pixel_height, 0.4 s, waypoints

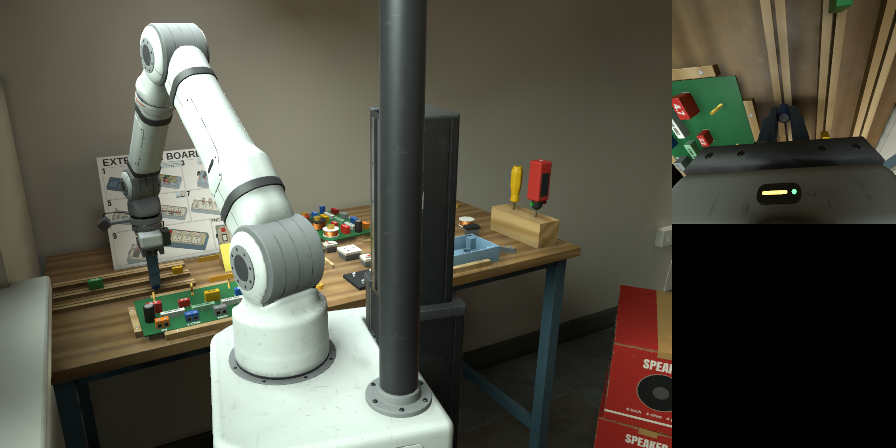R -428 510 1186, 1 100 0, -43 1 90, 17. Base. Camera 544, -1 31 95, 100 2 0

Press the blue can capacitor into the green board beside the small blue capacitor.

R154260076500500500483
